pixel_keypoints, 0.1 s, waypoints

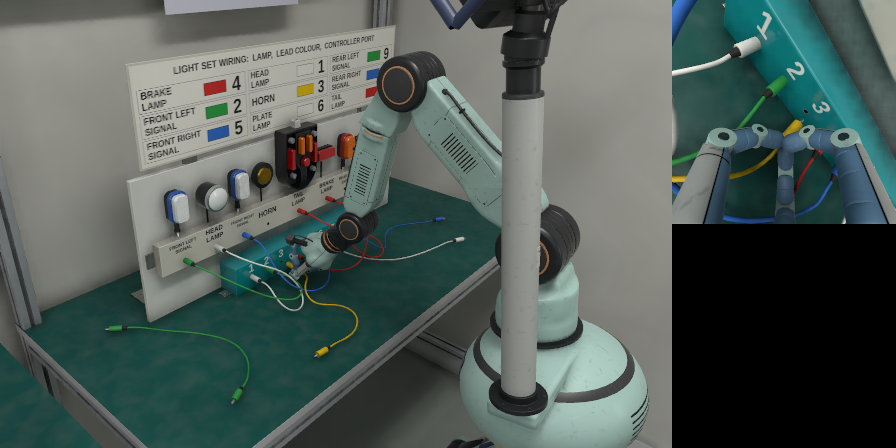R -103 111 1435, -60 45 66, 35 -59 72, 2, tips 0 -9 133, 6 4 129, -8 7 133. Base. Camera 774, 2 -90 -44

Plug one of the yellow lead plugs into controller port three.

R487534500458566502460561499t500506495i496497498m508493493 B500500500
